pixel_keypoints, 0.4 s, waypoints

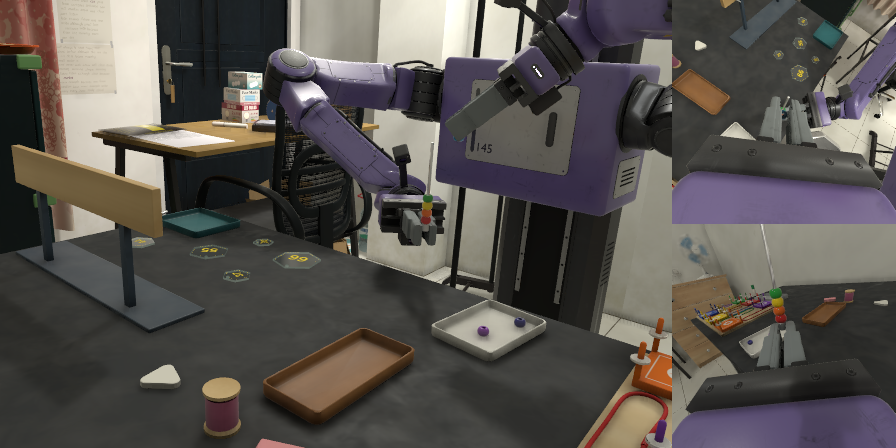R 120 12 788, 5 29 -96, -100 -2 -6, 9. L 155 -124 720, -74 55 38, 24 -30 92, 13. Camera 320, 4 -96 -29

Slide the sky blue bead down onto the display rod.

R571478500593511500579512500 L675262523596351518594356524
